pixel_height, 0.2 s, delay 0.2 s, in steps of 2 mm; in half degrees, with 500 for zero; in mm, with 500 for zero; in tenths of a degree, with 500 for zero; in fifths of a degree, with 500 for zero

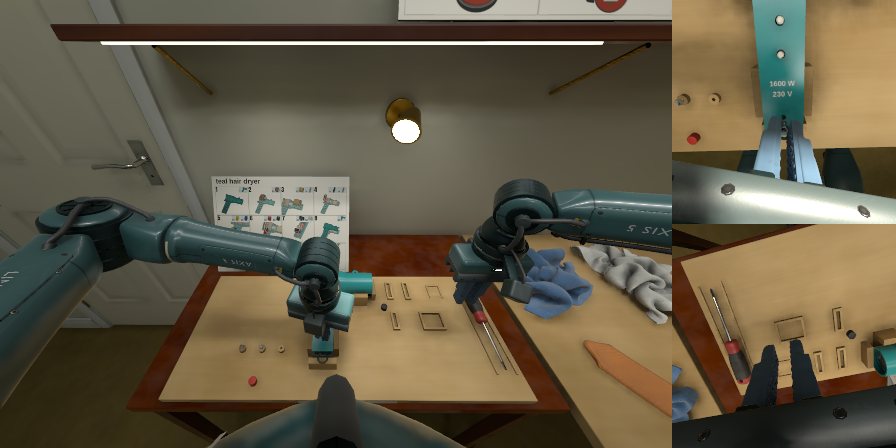R 251 377 256, 0 100 1, -100 0 0, 14. L -27 457 226, -1 100 0, 96 1 -26, 8. Base. Head 0 38. Camera 1290, 0 61 79, 100 0 0

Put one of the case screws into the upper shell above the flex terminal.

R465295457 L321334411500500500492
